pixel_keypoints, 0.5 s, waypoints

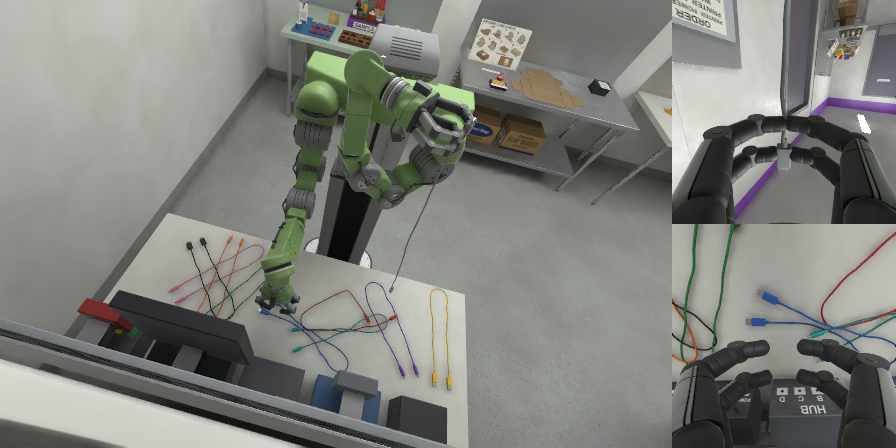R -192 268 1007, -15 61 78, 96 27 -2, 26, tips 18 -21 131, 18 21 131, -18 21 131, -18 -21 131. L 240 -154 573, 73 64 -24, 66 -56 51, 0, tips 19 7 130, 18 -4 129, -18 -13 130, -18 14 130. Base. Camera 1124, 14 -57 -81

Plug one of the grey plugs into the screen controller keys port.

R441595501435617500446622500t500500500i500500500m500500500r500500500 L575322499626372500622378500t499478481i500531469m500532471r500467472 B502393497
